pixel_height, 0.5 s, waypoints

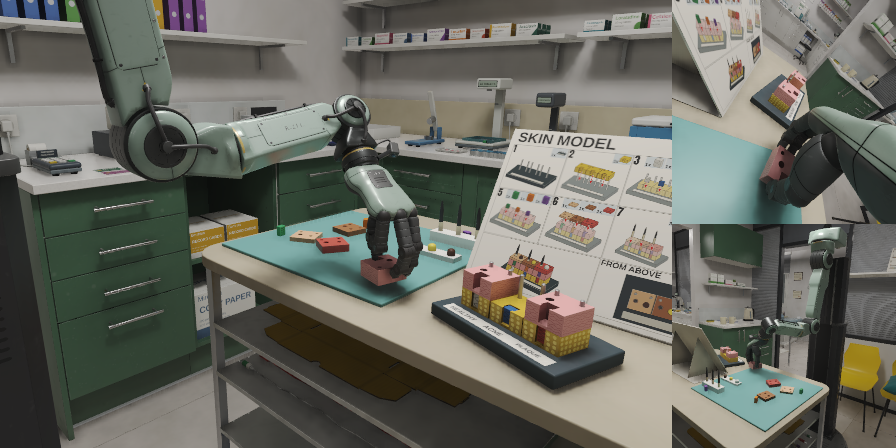R 94 295 824, -1 100 0, 48 1 -88, 51, tips 20 20 149, 31 89 150, 8 89 150, -13 49 75. Base. Camera 347, 0 27 96, 100 -1 0

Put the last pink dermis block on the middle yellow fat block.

R414240099500461500485t501520497i499490499m500489497r500501494 B500500500
